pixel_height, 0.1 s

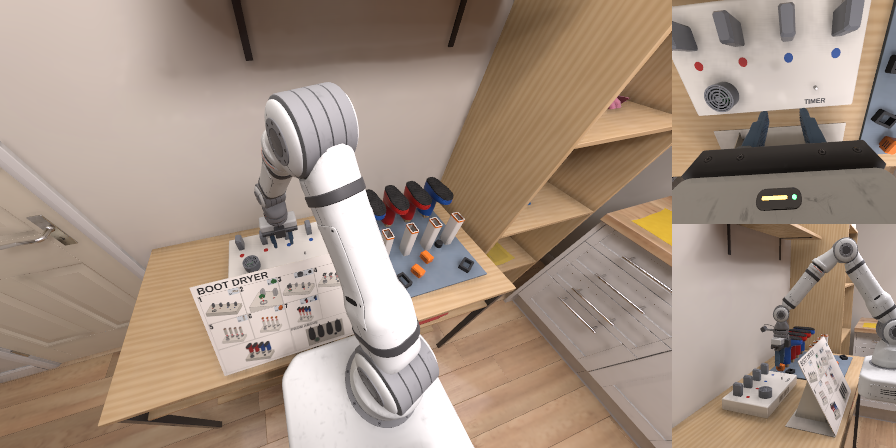R -183 625 494, -1 100 1, 96 1 29, 44. Base. Head -17 47. Camera 792, 0 73 68, 100 0 0

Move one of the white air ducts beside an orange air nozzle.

R298237178500500499500 B500500500
